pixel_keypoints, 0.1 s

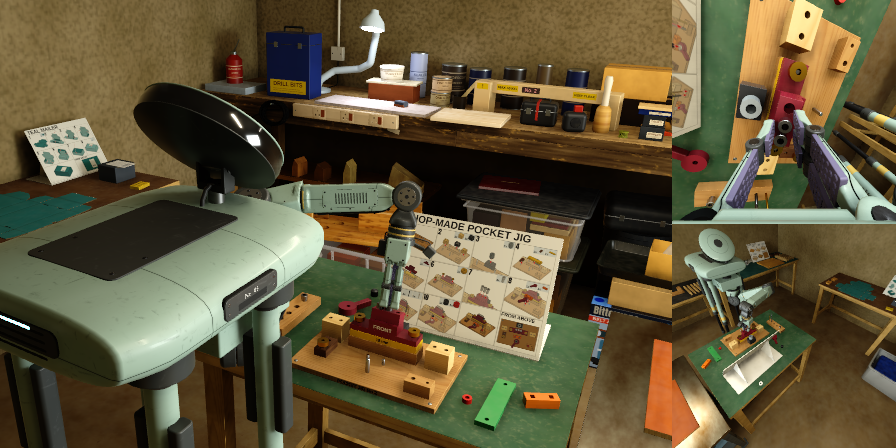R 129 176 1492, -14 98 13, -20 10 -97, 23. Base. Camera 1691, 2 -93 -36

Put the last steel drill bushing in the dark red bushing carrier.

R555522506548592510546599505 B500500500
